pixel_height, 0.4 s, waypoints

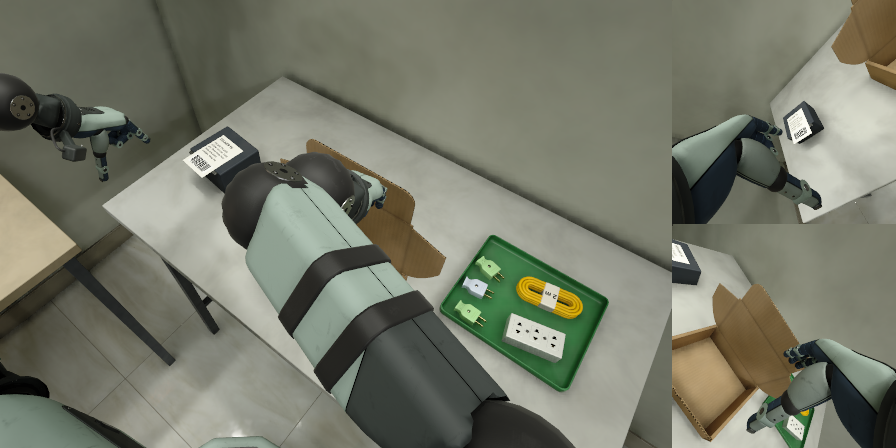R 13 467 334, 0 100 0, 47 0 88, 81, tips 13 -10 103, 18 89 104, 3 90 105, -11 90 102. L -362 517 512, 0 100 0, -47 0 -88, 60, tips 13 11 103, 13 -89 104, 5 -36 64, -9 -33 58. Base. Camera 769, -1 81 58, 100 1 0

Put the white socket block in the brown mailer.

R347222302500500500483i496500500m501449468r502444473 L124155252500500500501t500500500i500500500m500499499r500499497
